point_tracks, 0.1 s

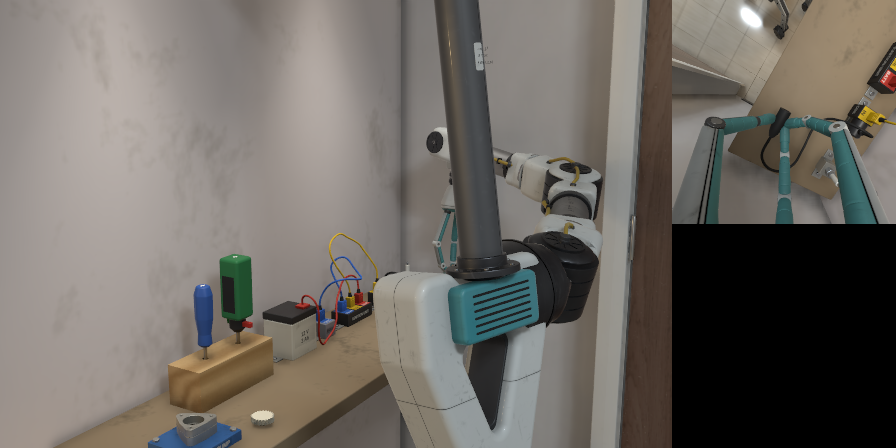R 263 116 1865, -8 99 7, -85 -10 52, 9, tips 0 -21 198, 5 4 196, -4 4 196. Base. Camera 590, -2 -98 -22
0: (457.7, 221.6, 1.857)
1: (459.1, 276.1, 1.858)
2: (447.1, 274.3, 1.873)
3: (0.000, -0.021, 0.198)
4: (0.005, 0.004, 0.196)
5: (-0.004, 0.004, 0.196)
base: (0.000, 0.000, 0.000)

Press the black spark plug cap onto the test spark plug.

0: (457.4, 220.7, 1.857)
1: (460.0, 275.4, 1.856)
2: (445.6, 273.3, 1.874)
3: (0.000, 0.004, 0.189)
4: (-0.010, -0.017, 0.186)
5: (0.008, -0.015, 0.187)
